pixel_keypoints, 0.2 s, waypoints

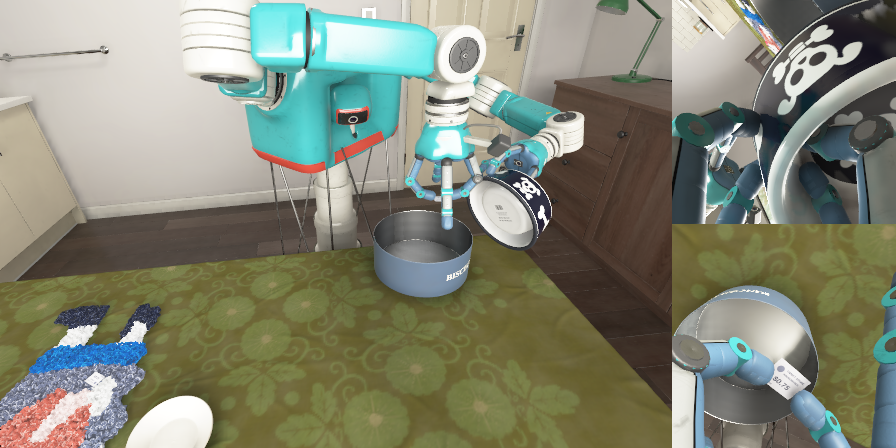R 171 -41 571, 9 86 49, -98 1 18, 19, tips 0 -17 111, 82 0 119, 0 15 111, -83 0 119. L 312 -85 700, -83 52 -23, 28 72 63, 31, tips 0 18 120, 27 0 123, 0 -26 124, -22 0 122. Camera 1235, -7 -85 -52

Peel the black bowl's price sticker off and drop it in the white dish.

R553393421562509426546505434t500503498i504500497m500496497r496500497 L697392498654445493654424506t500482489i463500477m500538475r533500477
